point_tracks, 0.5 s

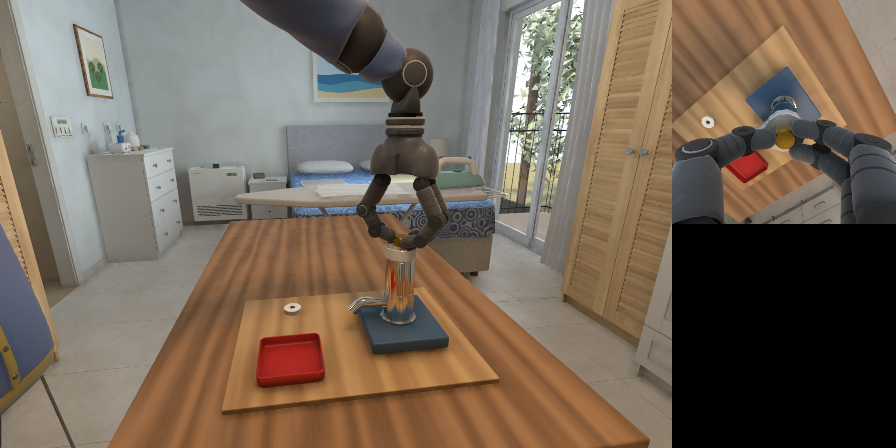R 110 32 598, 1 96 28, 84 14 -52, 15, tips 0 -20 159, 15 18 160, -15 17 160. Base. Camera 1197, -1 -96 -28
0: (402.1, 171.2, 0.564)
1: (389.7, 239.8, 0.607)
2: (409.1, 243.2, 0.588)
3: (0.000, -0.020, 0.159)
4: (0.015, 0.018, 0.160)
5: (-0.015, 0.017, 0.160)
base: (0.000, 0.000, 0.000)

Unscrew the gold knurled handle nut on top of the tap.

0: (402.9, 171.2, 0.563)
1: (389.7, 239.0, 0.610)
2: (410.0, 243.9, 0.585)
3: (0.000, -0.023, 0.159)
4: (0.015, 0.021, 0.159)
5: (-0.015, 0.020, 0.159)
